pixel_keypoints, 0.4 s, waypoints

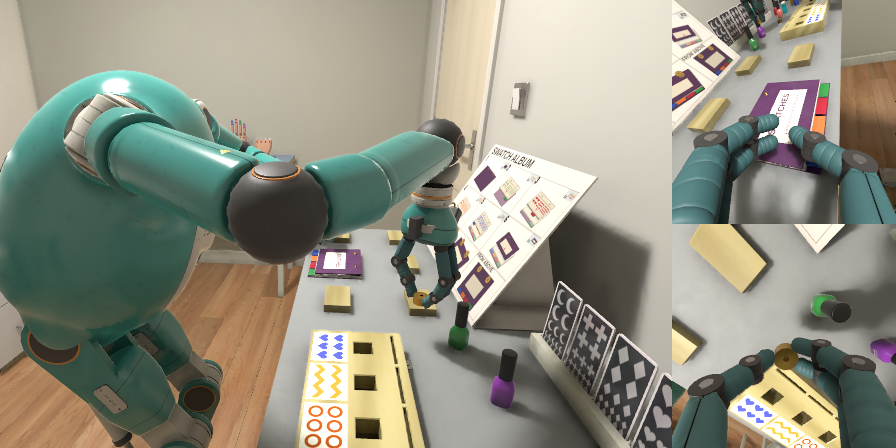R 137 109 641, -4 95 30, 72 23 -65, 16, tips 0 -17 145, 12 15 146, -12 17 147. L -28 34 999, 36 68 -64, -92 38 -11, 9, tips 0 13 143, 12 -13 145, -12 -13 145. Base. Camera 388, 3 -95 -31

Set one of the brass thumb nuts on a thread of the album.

R567466647555559624567562656t500505499i500497499m500494498 L473476503484525504491520503t500495499i500505499m500505499 B500500500
